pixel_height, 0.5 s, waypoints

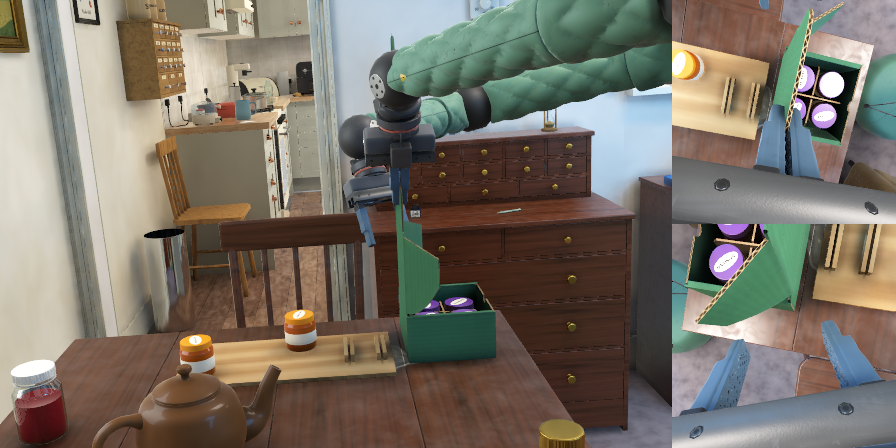R 76 348 1367, 19 88 -43, -92 1 -38, 64. L 90 240 1216, -1 94 35, 100 0 0, 2. Base. Camera 519, -2 23 97, 100 7 0

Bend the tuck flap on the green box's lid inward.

R387236170 L407196275500500533498 B500500500
